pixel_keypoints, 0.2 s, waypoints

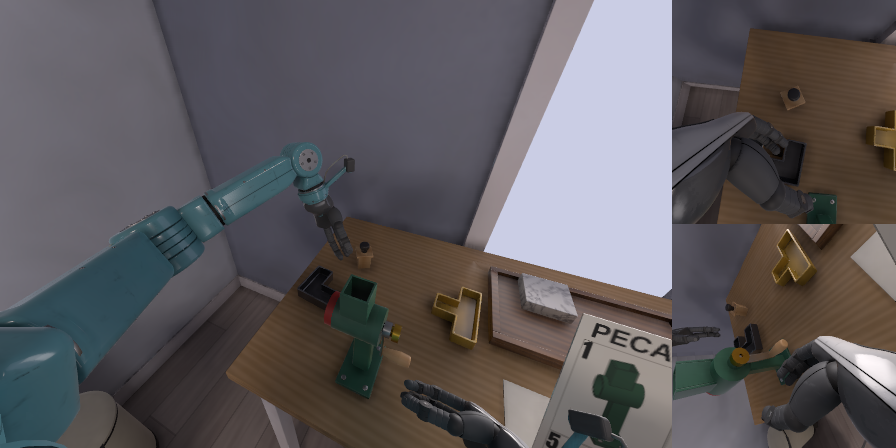R 109 246 370, -91 -24 35, 26 32 91, 42, tips 15 18 124, 21 75 125, 4 75 125. L 22 60 589, 45 88 -16, 9 -22 -97, 70, tips 15 -4 125, 22 -90 126, 4 -89 125. Base. Head 27 36. Camera 543, 0 -81 -58

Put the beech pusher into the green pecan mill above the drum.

R670822500t500499500i500499501m500500500 L492461513514531522511531532t500500500i500499500m500500500 B500500500
